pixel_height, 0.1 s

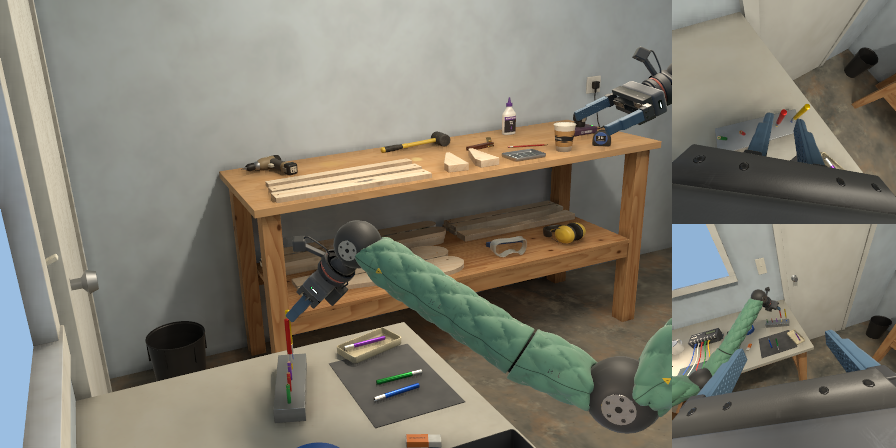R 510 287 1354, -93 35 -13, -17 -6 98, 110. L -114 599 1203, -60 75 28, 41 0 91, 30. Camera 767, -2 33 94, 100 6 0

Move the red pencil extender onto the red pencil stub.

R595120480 L296311165
